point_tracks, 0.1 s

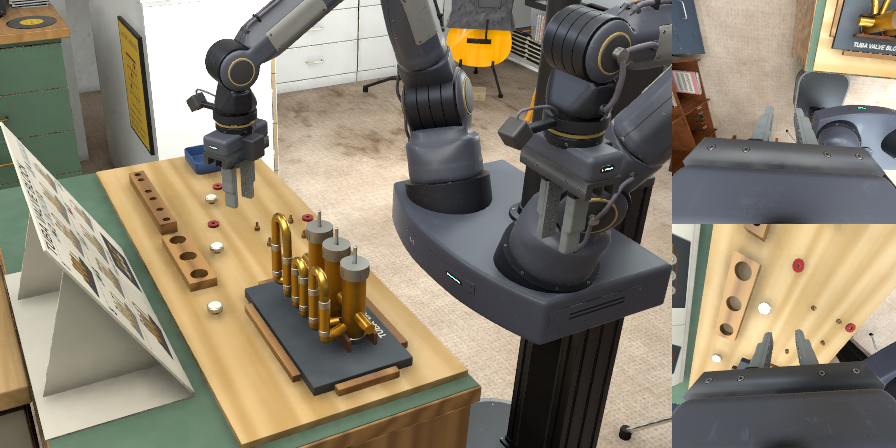R -160 -48 1351, -1 88 48, 54 -40 74, 32. L 256 12 935, 0 87 48, -44 -44 79, 29. Base. Camera 1583, 1 -88 -48
0: (234.9, 126.9, 1.293)
1: (228.8, 200.2, 1.332)
2: (248.3, 188.4, 1.370)
10: (571.9, 136.7, 0.877)
11: (543.3, 223.9, 0.954)
12: (571.1, 242.9, 0.916)
base: (0.000, 0.000, 0.000)

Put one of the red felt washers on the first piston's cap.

0: (220.4, 133.8, 1.339)
1: (216.5, 204.8, 1.377)
2: (232.9, 192.4, 1.418)
10: (572.1, 136.7, 0.877)
11: (543.3, 224.0, 0.954)
12: (571.1, 243.0, 0.916)
